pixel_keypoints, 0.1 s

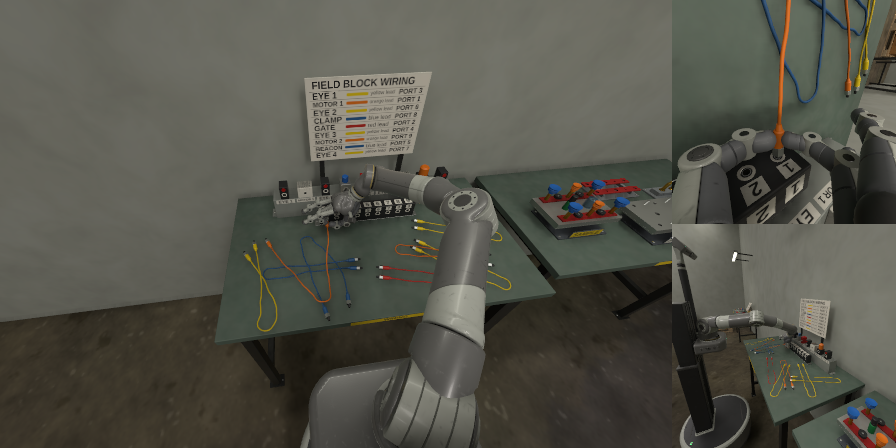R -41 -1 1058, -61 58 54, -78 -34 -53, 5, tips 0 -22 158, 30 96 176, 0 7 162, -30 95 176. Base. Head -8 47. Camera 815, 0 -68 -73

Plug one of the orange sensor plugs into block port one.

R506468507489496503488494510t500515491i500501500m500475481r500500500
